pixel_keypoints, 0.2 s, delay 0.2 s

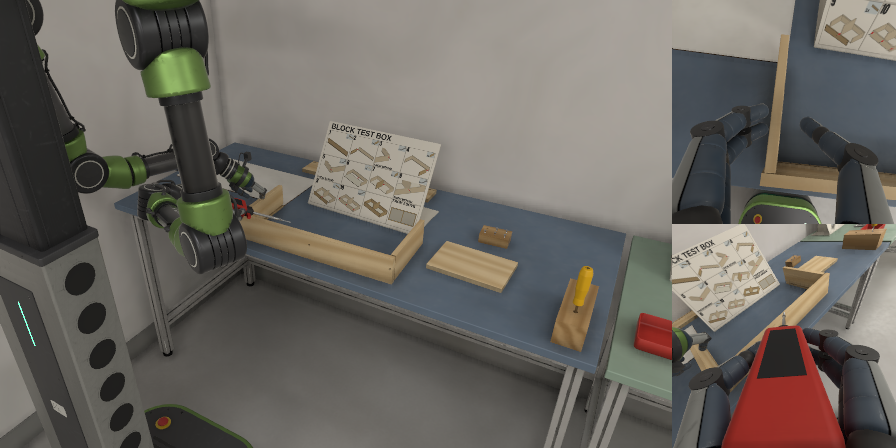R -265 -42 1437, 83 23 51, 29 60 -74, 35, tips 0 -26 144, 12 26 146, -12 26 146. L -260 -96 1714, 27 39 88, 89 25 -38, 34, tips 0 26 145, 12 -25 147, -12 -25 147. Base. Camera 905, -1 -86 -50

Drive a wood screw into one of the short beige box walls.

R332518517370503522377509531t500538481i500465484m500466485 L402424514425450516413446513t500499500i500501500m500500500 B500500500
